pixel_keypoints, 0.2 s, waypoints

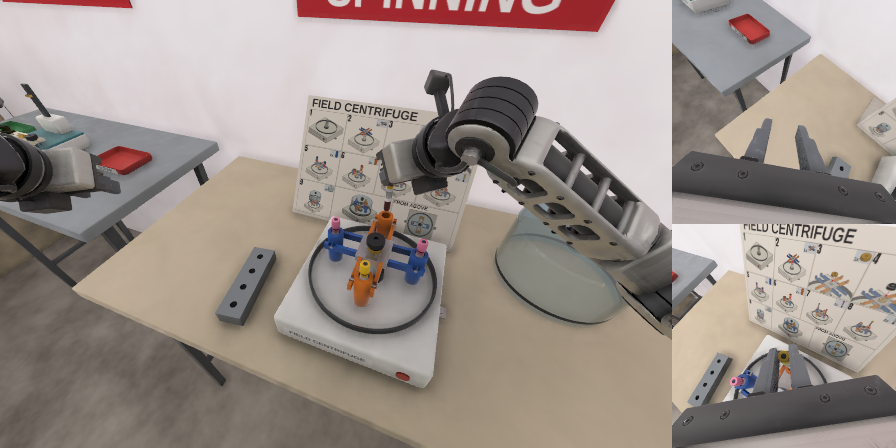R 95 -82 453, -23 5 97, 94 -23 24, 15. L -383 -56 430, -16 4 99, 97 -16 16, 34. Base. Head -1 44. Camera 492, 0 -73 -69

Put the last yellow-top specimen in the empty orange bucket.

R594404520547436517562431514 L189420502281442501244449502 B500500500 E500500
